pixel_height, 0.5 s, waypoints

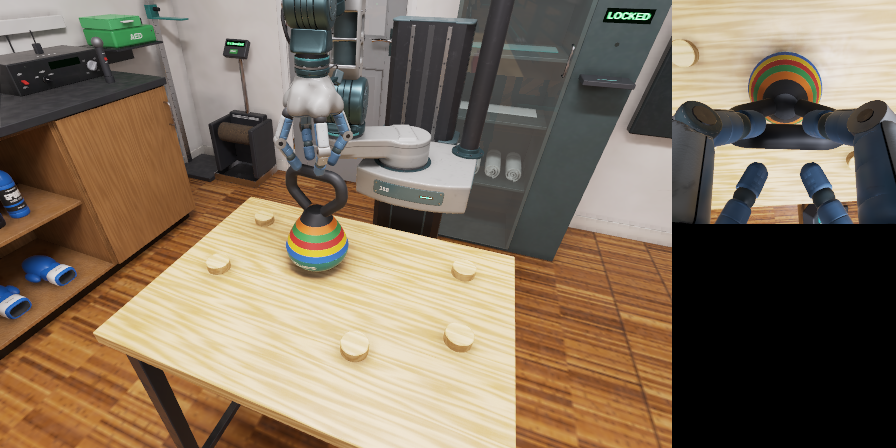R -41 303 650, -1 100 0, 31 0 -95, 50, tips 0 -34 158, 35 0 157, 0 35 158, -34 0 158. Base. Camera 558, 0 58 82, 100 0 0

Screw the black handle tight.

R315170229500502499499t500500500i500500500m500500500r500500500 B500500500
